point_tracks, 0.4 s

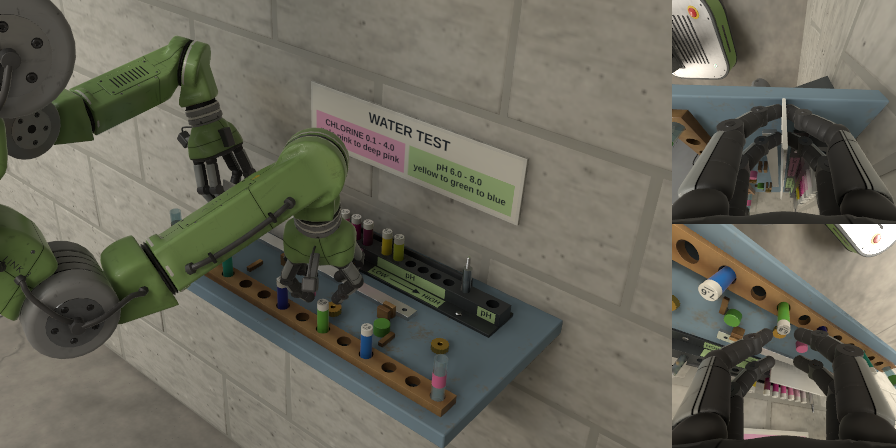R -16 84 1144, 4 59 80, -99 -6 10, 23, tips 19 -20 147, 18 19 147, -18 19 146, -18 -19 147. L -179 -38 1438, 28 91 30, 66 -40 63, 0, tips 18 6 146, 18 -8 146, -18 -7 146, -18 6 146. Base. Camera 770, 1 -84 -54
0: (318.4, 233.1, 1.048)
1: (338.5, 284.2, 1.142)
2: (308.1, 282.2, 1.146)
3: (0.019, -0.020, 0.147)
4: (0.018, 0.019, 0.147)
5: (-0.018, 0.019, 0.146)
6: (-0.018, -0.019, 0.147)
10: (211.3, 136.7, 1.403)
11: (237.4, 199.1, 1.444)
12: (229.0, 203.5, 1.432)
13: (0.018, 0.006, 0.146)
14: (0.018, -0.008, 0.146)
15: (-0.018, -0.007, 0.146)
16: (-0.018, 0.006, 0.146)
base: (0.000, 0.000, 0.000)

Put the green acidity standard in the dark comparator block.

0: (319.2, 241.5, 1.055)
1: (338.8, 292.0, 1.149)
2: (308.4, 289.8, 1.153)
3: (0.019, -0.019, 0.146)
4: (0.018, 0.020, 0.146)
10: (211.5, 136.7, 1.403)
11: (237.7, 199.1, 1.445)
12: (229.3, 203.6, 1.432)
13: (0.018, -0.012, 0.137)
14: (0.018, 0.019, 0.131)
15: (-0.018, 0.020, 0.129)
16: (-0.018, -0.021, 0.128)
